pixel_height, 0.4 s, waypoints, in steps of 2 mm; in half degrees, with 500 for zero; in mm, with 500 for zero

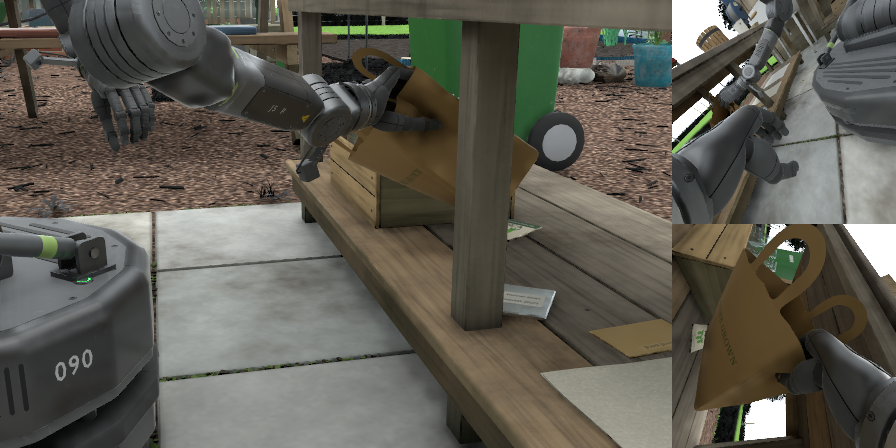R 140 168 1099, 93 31 20, -8 -36 93, 0, tips 15 42 123, 21 54 125, 4 53 124, -12 53 120, -24 51 106. L -363 220 1256, 21 94 -26, -58 34 74, 44, tips 15 -17 124, 21 -76 125, 4 -76 125, -12 -77 122, -28 -78 109. Camera 550, 0 28 96, 100 1 0

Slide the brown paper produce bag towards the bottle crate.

R514127183508499509500t501505498i500496498m500498499r500500500l500500500 L120139165500500500501t500501500i500500500m500500500r500500500
